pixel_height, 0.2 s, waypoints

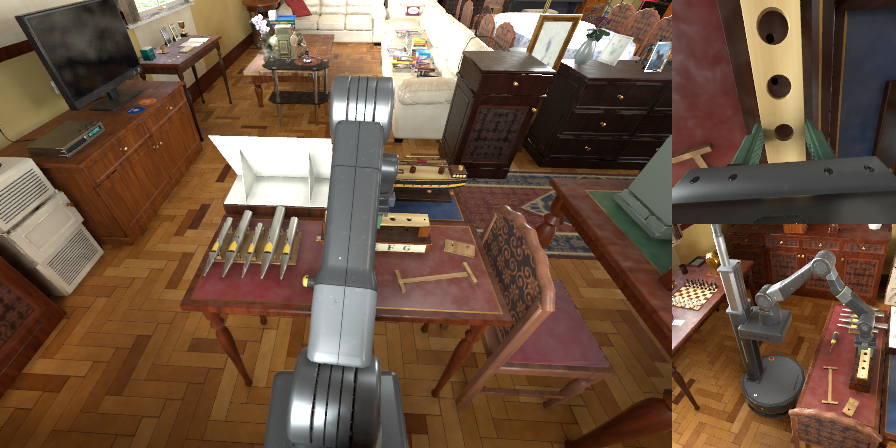R 137 686 760, 0 99 14, 5 -14 99, 49. Base. Head 0 43. Camera 796, 0 68 73, 100 0 0

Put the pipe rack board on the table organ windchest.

R376218109493500500490 B500500500 E499500
